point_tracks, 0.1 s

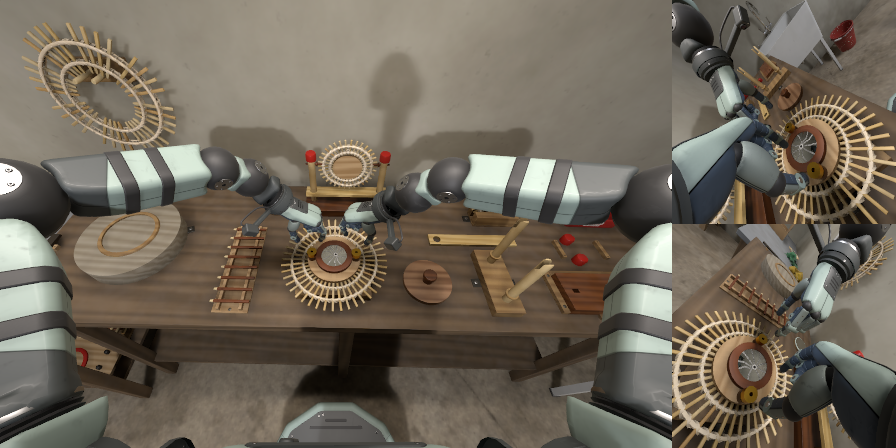R 48 31 624, 0 64 77, -88 -36 30, 26, tips 12 13 104, 12 67 105, 5 37 63, -8 34 55. L -63 34 623, 0 64 77, -100 3 -2, 27, tips 13 -12 104, 13 -66 105, 5 -37 62, -9 -34 56. Base. Head 0 50. Camera 648, 0 -64 -77
0: (358.9, 200.2, 0.532)
1: (364.4, 239.9, 0.618)
2: (346.5, 232.4, 0.631)
3: (0.012, 0.013, 0.104)
4: (0.012, 0.067, 0.105)
5: (0.005, 0.037, 0.063)
6: (-0.008, 0.034, 0.055)
10: (303.2, 201.4, 0.531)
11: (298.1, 237.8, 0.622)
12: (318.0, 237.2, 0.623)
13: (0.013, -0.012, 0.104)
14: (0.013, -0.066, 0.105)
15: (0.005, -0.037, 0.062)
16: (-0.009, -0.034, 0.056)
base: (0.000, 0.000, 0.000)
head: (-0.001, 0.879)

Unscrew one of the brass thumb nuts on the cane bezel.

0: (358.7, 207.2, 0.550)
1: (364.1, 244.8, 0.635)
2: (346.6, 237.5, 0.649)
4: (0.012, 0.066, 0.105)
5: (0.005, 0.036, 0.062)
6: (-0.007, 0.034, 0.055)
10: (304.6, 207.5, 0.550)
11: (299.7, 241.9, 0.642)
12: (318.4, 241.4, 0.643)
13: (0.013, -0.013, 0.104)
14: (0.013, -0.065, 0.105)
